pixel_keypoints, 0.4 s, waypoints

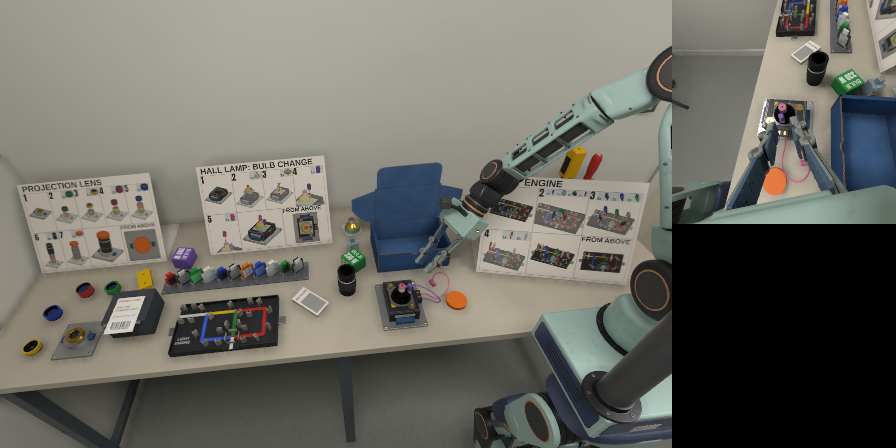R 243 102 960, -52 76 40, -42 -63 65, 23. Base. Camera 896, -5 -73 -68

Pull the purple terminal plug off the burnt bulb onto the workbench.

R613514528590573512579557512 B500500500
